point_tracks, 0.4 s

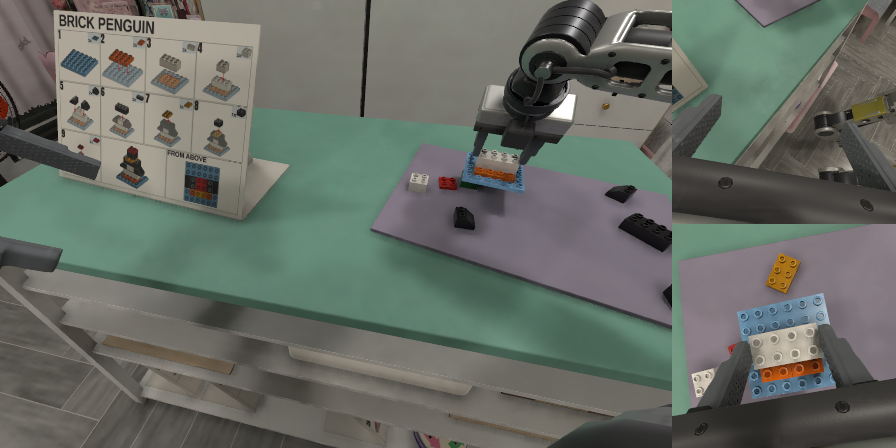R 276 -120 524, 19 33 92, 93 25 -28, 62. L -241 -17 279, 75 30 59, 25 70 -67, 110. Base. Camera 355, 0 -75 -67
0: (527.5, 101.0, 0.413)
1: (474.3, 146.3, 0.535)
2: (527.2, 155.6, 0.512)
10: (-164.2, 143.9, 0.208)
11: (35.2, 261.2, 0.235)
12: (84.8, 162.9, 0.322)
base: (0.000, 0.000, 0.000)

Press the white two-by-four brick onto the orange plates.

0: (600.1, 112.7, 0.406)
1: (536.6, 156.0, 0.527)
2: (584.6, 165.3, 0.504)
10: (-163.1, 144.2, 0.208)
11: (35.9, 261.5, 0.235)
12: (85.3, 163.1, 0.323)
